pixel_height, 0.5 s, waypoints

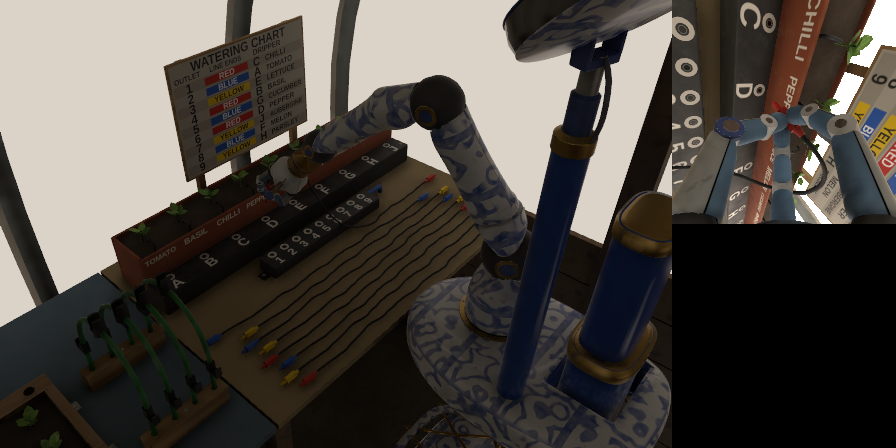R -175 867 1237, -52 75 40, -34 -62 71, 3, tips 0 -5 143, 12 4 145, -10 3 145. Base. Camera 1037, -1 62 79, 100 1 0

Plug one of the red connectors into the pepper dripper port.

R265203114536480494497t500508496i482492489m519492488 B500500500
